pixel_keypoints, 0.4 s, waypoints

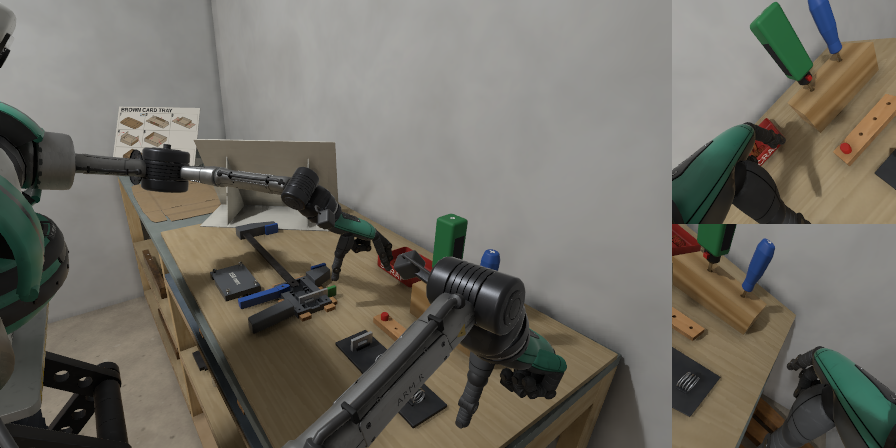R 198 212 479, -1 92 40, 85 -21 49, 71, tips 15 -12 123, 15 105 124, 7 43 75, -9 40 66, -21 39 59. L 54 95 813, 8 90 42, -95 20 -23, 96, tips 15 12 123, 23 -103 125, 6 -106 125, -10 -40 66, -21 -39 60. Base. Camera 508, 0 -92 -40

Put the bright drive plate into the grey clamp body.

R677635500638774509676736492t500512501i500486502m500500500r500500500l500500500 L522493483503578493547567473t500481501i500511501m500513500r500500499l500500500 B500500500
